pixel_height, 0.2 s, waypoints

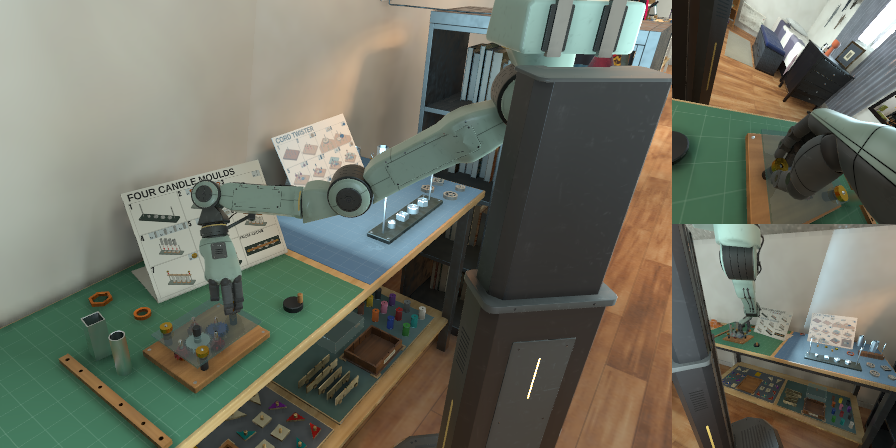R -230 740 959, 0 100 0, 31 0 -95, 17, tips 20 38 148, 30 74 150, 8 73 149, -13 52 68. Base. Camera 821, 1 47 88, 100 -3 0

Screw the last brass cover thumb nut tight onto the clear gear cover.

R230302080500500500485t504527490i498485494m500489495r500500500 B500500500
